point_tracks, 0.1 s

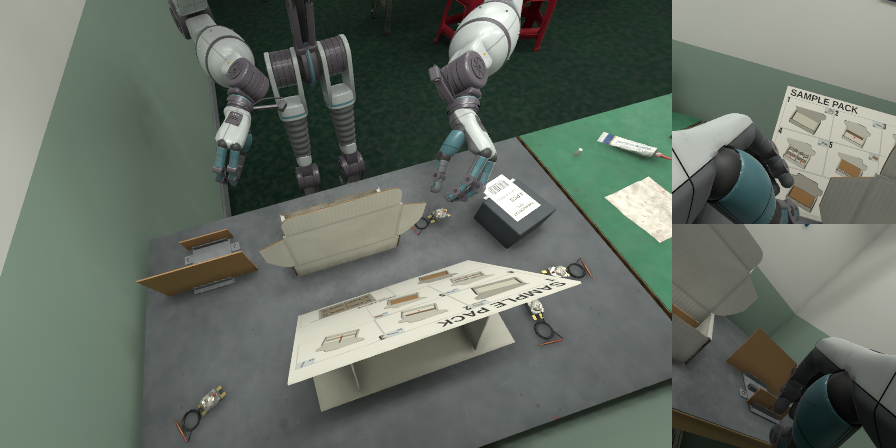R -270 -124 785, -23 84 49, -9 48 -87, 15, tips 22 40 152, 30 73 153, 6 77 154. L 234 -75 638, -45 85 28, -63 -53 58, 17, tips 22 -39 154, 30 -76 155, 6 -76 155. Base. Camera 1489, -8 -50 -86
0: (235.1, 130.1, 0.727)
1: (234.5, 173.4, 0.800)
2: (229.3, 177.9, 0.770)
3: (0.022, 0.040, 0.152)
4: (0.030, 0.073, 0.153)
5: (0.006, 0.077, 0.154)
10: (477.5, 135.6, 0.604)
11: (437.5, 184.1, 0.648)
12: (451.9, 192.0, 0.627)
13: (0.022, -0.039, 0.154)
14: (0.030, -0.076, 0.155)
15: (0.006, -0.076, 0.155)
base: (0.000, 0.000, 0.000)

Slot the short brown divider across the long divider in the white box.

0: (228.4, 142.4, 0.690)
1: (225.1, 182.8, 0.771)
2: (220.7, 190.0, 0.740)
3: (0.022, 0.040, 0.153)
4: (0.030, 0.074, 0.153)
5: (0.006, 0.076, 0.154)
10: (497.2, 133.7, 0.591)
11: (457.4, 184.9, 0.634)
12: (473.9, 192.4, 0.613)
